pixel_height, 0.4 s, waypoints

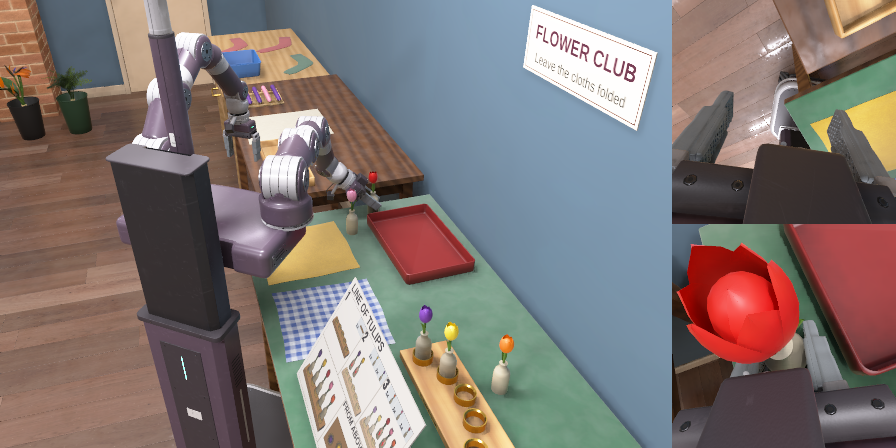R 107 1028 1766, 73 68 5, 7 0 -100, 37. L -337 860 1819, 0 100 0, 92 0 -39, 94. Base. Camera 1074, -2 53 85, 100 3 0

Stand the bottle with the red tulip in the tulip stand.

R377186108501492500487 L243154214500500500500 B500500500
